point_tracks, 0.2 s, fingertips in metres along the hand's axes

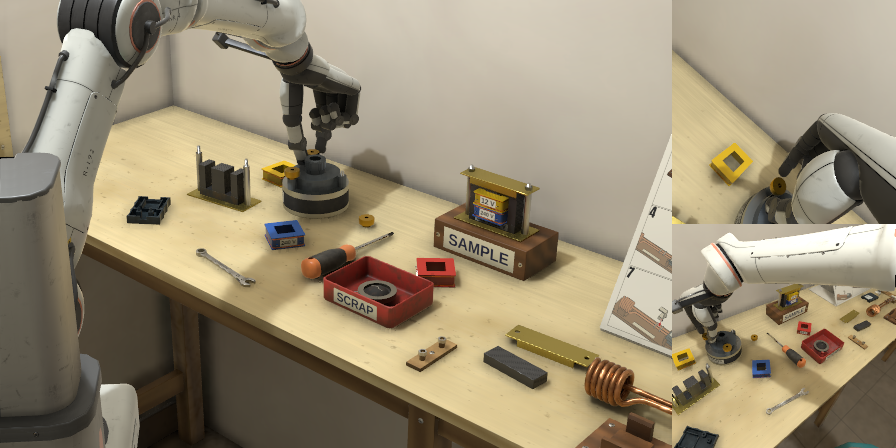R -42 -131 1915, 0 90 44, 55 -36 75, 19, tips 21 38 177, 22 94 178, 9 62 104, -14 58 93, -31 56 84. Base. Camera 799, 1 -90 -43
0: (310.3, 79.2, 1.863)
1: (304.2, 149.8, 1.901)
2: (317.0, 142.8, 1.930)
3 thumb: (0.021, 0.038, 0.177)
4 index: (0.022, 0.094, 0.178)
5 middle: (0.009, 0.062, 0.104)
6 ring: (-0.014, 0.058, 0.093)
7 little: (-0.031, 0.056, 0.084)
base: (0.000, 0.000, 0.000)

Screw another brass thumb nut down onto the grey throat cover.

0: (310.8, 79.5, 1.863)
1: (304.9, 150.0, 1.901)
2: (316.9, 142.9, 1.930)
3 thumb: (0.021, 0.038, 0.176)
4 index: (0.021, 0.093, 0.178)
5 middle: (0.009, 0.062, 0.106)
6 ring: (-0.014, 0.057, 0.094)
7 little: (-0.030, 0.055, 0.084)
